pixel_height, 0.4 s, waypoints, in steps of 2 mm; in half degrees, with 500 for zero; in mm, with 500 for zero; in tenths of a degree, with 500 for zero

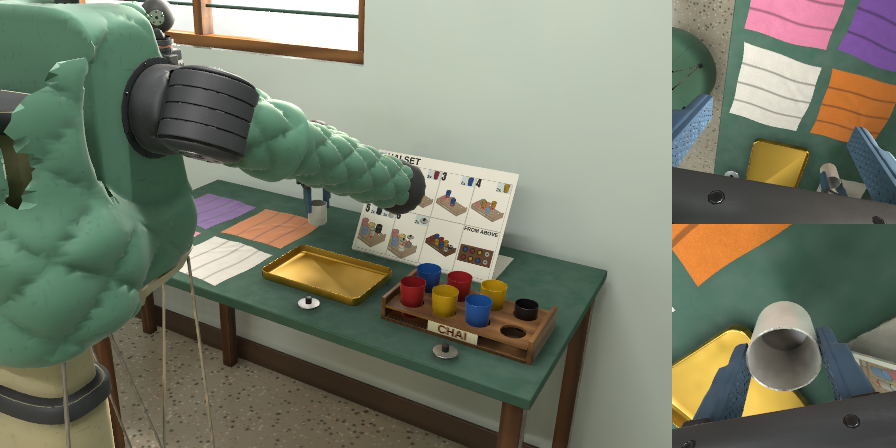R -49 720 1847, 1 100 0, 79 -1 62, 52. L -452 402 1823, 0 100 0, 51 0 86, 110. Base. Camera 1626, 0 39 92, 100 -1 0

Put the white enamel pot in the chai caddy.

R324189482499501501495 L164096611500500500500
